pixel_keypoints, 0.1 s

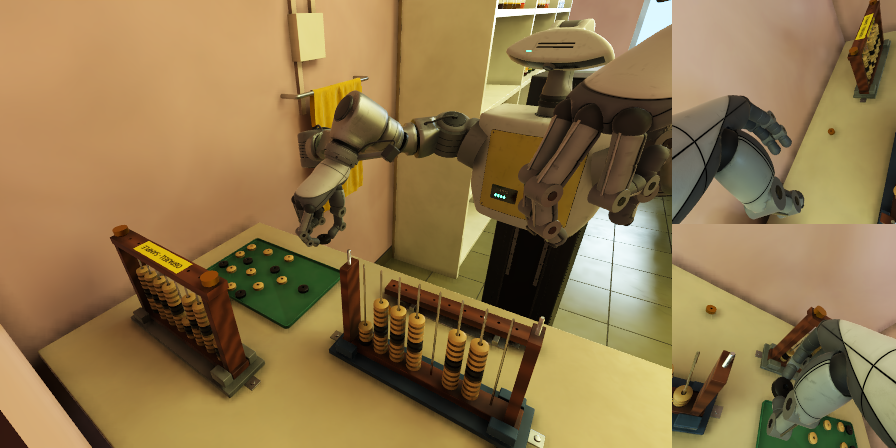R -23 30 657, 5 86 50, -79 35 -51, 12, tips 17 31 122, 18 70 124, 7 48 70, -11 45 62. L 202 -8 281, 6 87 49, 96 -18 19, 54, tips 13 -16 134, 26 -86 135, 6 -86 135, -11 -44 71. Base. Camera 577, -6 -87 -49

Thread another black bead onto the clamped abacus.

R495418437503510438495516444t500504498i500496498m500500500r500500501 L800238499t500501500i500500500m500500500r500500500 B500500500
